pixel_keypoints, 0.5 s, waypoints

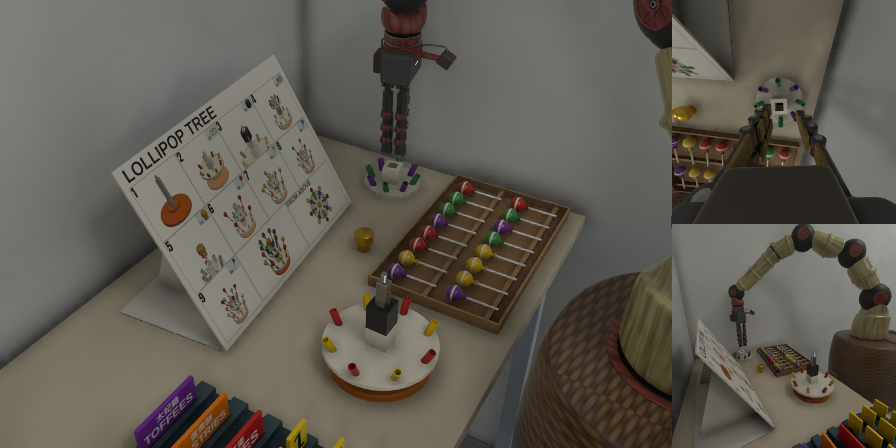R 114 -161 1389, 0 81 58, 34 -55 76, 39. Base. Camera 788, 0 -81 -59

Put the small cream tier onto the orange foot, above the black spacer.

R559325520552421520561398519
